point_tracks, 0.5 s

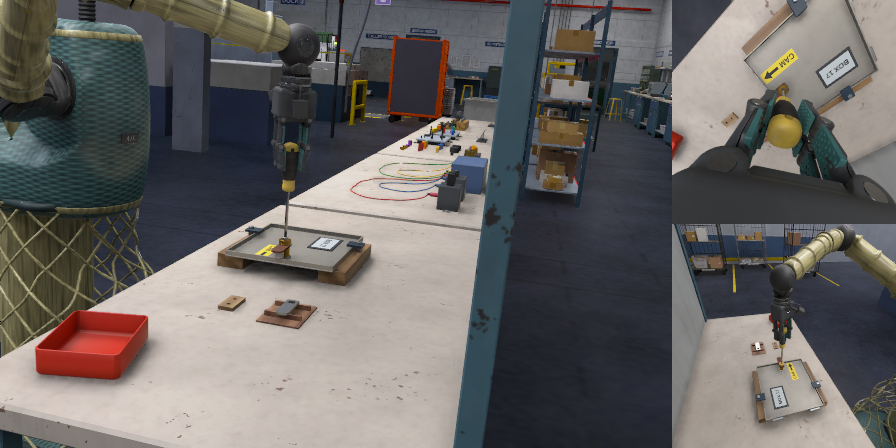R -96 -133 1411, -9 96 27, 94 -1 35, 31. Camera 466, 7 -97 -24
0: (293.3, 101.1, 1.379)
1: (277.3, 158.9, 1.402)
2: (300.6, 159.4, 1.420)

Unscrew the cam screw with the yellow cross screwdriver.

0: (294.5, 102.7, 1.381)
1: (288.0, 161.5, 1.401)
2: (289.9, 160.0, 1.421)
